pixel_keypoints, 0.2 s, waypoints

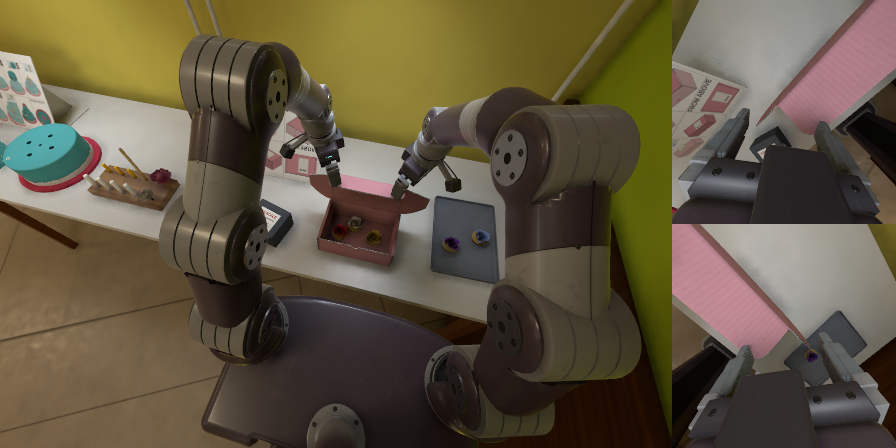R 191 -107 724, -3 32 95, 73 -64 24, 94. L -16 -155 751, 13 36 92, 29 88 -38, 94. Base. Camera 857, 0 -50 -86

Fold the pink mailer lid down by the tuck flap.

R584414528556470523583430524 L485385524498451521487401520 B500500500
